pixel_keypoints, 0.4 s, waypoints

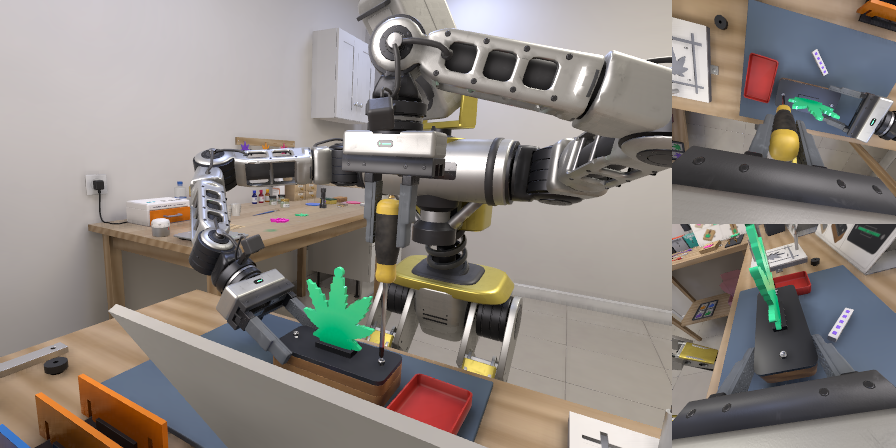R -52 170 563, 73 59 -35, -51 14 -85, 76. L 63 12 468, -4 98 18, -86 -13 50, 29. Base. Camera 314, 3 -98 -18

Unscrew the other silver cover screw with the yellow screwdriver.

R412592501481656493446691509 L557373503539519507563528499 B500500500
